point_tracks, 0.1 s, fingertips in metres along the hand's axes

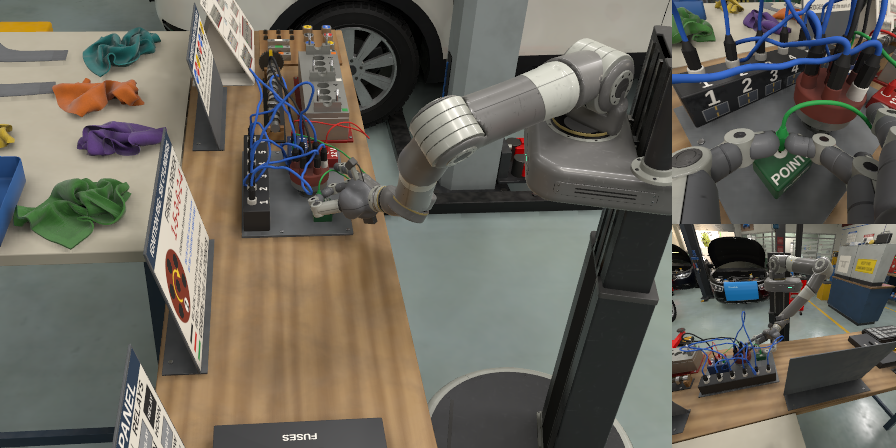R -37 -68 1949, -73 -6 68, 62 -49 62, 5, tips 0 -17 159, 30 93 177, 0 11 161, -30 94 177. Base. Camera 1171, 3 -80 -60
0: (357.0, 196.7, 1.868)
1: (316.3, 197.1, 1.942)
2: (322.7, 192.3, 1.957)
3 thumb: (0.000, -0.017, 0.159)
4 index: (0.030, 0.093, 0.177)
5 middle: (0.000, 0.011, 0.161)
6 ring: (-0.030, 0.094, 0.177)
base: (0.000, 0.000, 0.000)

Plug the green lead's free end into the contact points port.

0: (357.0, 197.9, 1.870)
1: (316.9, 197.8, 1.945)
2: (322.2, 193.9, 1.958)
3 thumb: (0.000, -0.006, 0.152)
4 index: (0.030, 0.094, 0.177)
5 middle: (0.000, -0.006, 0.151)
